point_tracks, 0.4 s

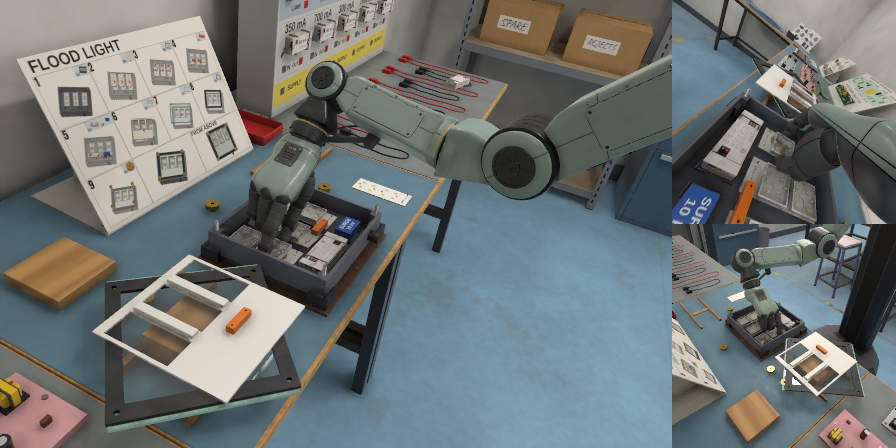R -91 21 904, -16 85 50, -50 37 -78, 11, tips 21 54 146, 27 115 150, 7 53 89, -14 48 80. Base. Camera 576, 13 -81 -57
0: (289.6, 171.7, 0.843)
1: (286.5, 231.7, 0.916)
2: (275.8, 238.9, 0.891)
3: (0.021, 0.054, 0.146)
4: (0.027, 0.115, 0.150)
5: (0.007, 0.053, 0.089)
6: (-0.014, 0.048, 0.080)
base: (0.000, 0.000, 0.000)

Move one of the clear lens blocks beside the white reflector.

0: (289.7, 172.4, 0.844)
1: (284.6, 233.5, 0.912)
2: (277.7, 238.1, 0.897)
3: (0.026, 0.069, 0.139)
4: (0.028, 0.104, 0.151)
6: (-0.013, 0.049, 0.080)
base: (0.000, 0.000, 0.001)
